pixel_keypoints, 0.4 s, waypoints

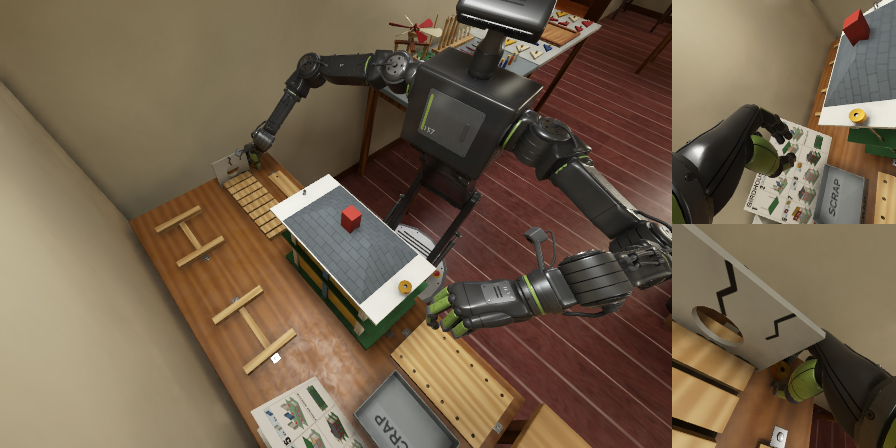R -352 -259 1305, -4 58 81, -64 -64 42, 34, tips 15 23 124, 23 73 125, 6 71 125, -10 40 66, -22 39 59. L 194 172 533, -28 69 67, 96 25 14, 21, tips 15 -29 124, 24 -64 126, 7 -65 125, -10 -41 66, -22 -39 60. Base. Camera 939, 4 -57 -82

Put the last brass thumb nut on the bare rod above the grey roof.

R413377500421414502416406498t500506500i500495501m500492500r500500500l500500499 L650588500620648500596640499t500501500i500499500r500500500l501500499 B500500500
